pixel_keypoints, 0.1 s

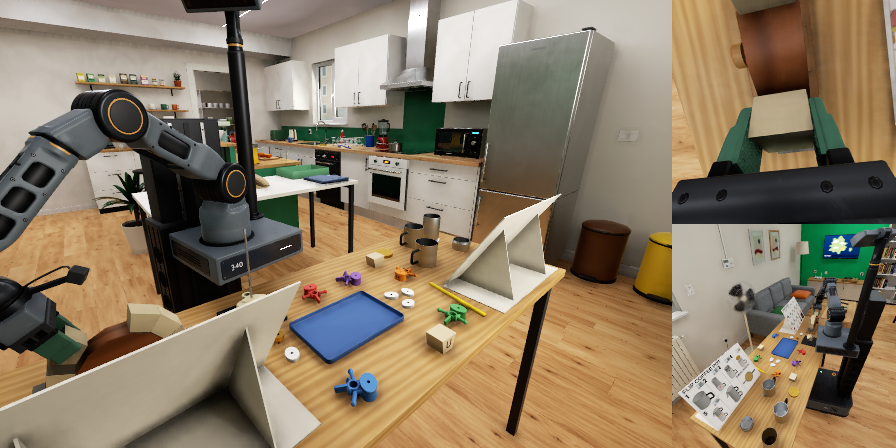R -480 211 554, 36 75 56, 63 25 -73, 45. Base. Camera 1286, 0 -95 -32

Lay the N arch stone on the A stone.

R167621503231670495231693511 B500500500
